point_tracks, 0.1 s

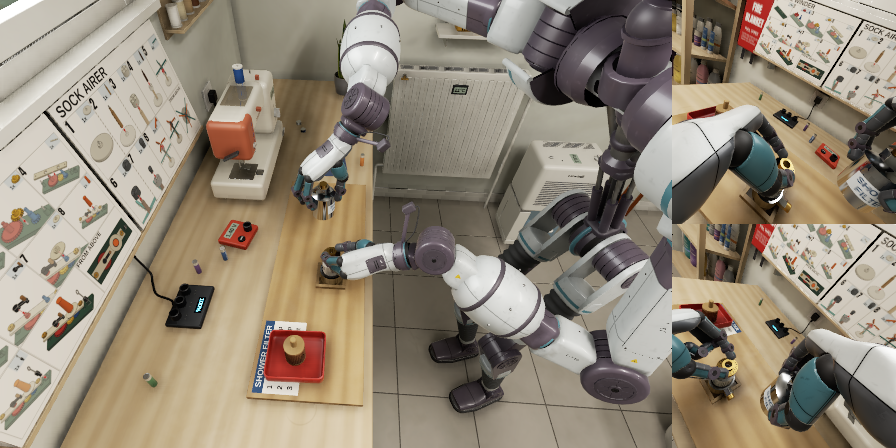R -35 -63 949, -1 68 74, -92 28 -27, 50, tips 23 17 153, 29 86 155, 6 88 154. L -5 70 919, -54 -9 84, 76 -47 44, 10, tips 22 -37 153, 24 -78 155, 9 -55 80. Camera 850, 1 -68 -74
0: (320.2, 160.5, 0.860)
1: (333.8, 194.7, 0.958)
2: (308.3, 201.9, 0.939)
3: (0.023, 0.017, 0.153)
4: (0.029, 0.086, 0.155)
5: (0.006, 0.088, 0.154)
10: (362.3, 260.1, 0.819)
11: (337.5, 248.6, 0.926)
12: (328.3, 254.6, 0.913)
13: (0.022, -0.037, 0.153)
14: (0.024, -0.078, 0.155)
15: (0.009, -0.055, 0.080)

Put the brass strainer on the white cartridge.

0: (320.2, 160.5, 0.860)
1: (331.1, 195.4, 0.955)
2: (311.2, 201.1, 0.941)
3: (0.024, 0.052, 0.145)
4: (0.029, 0.066, 0.149)
5: (0.007, 0.074, 0.149)
10: (362.2, 260.9, 0.821)
11: (336.0, 250.3, 0.926)
12: (329.8, 254.4, 0.917)
13: (0.023, -0.041, 0.152)
14: (0.024, -0.073, 0.153)
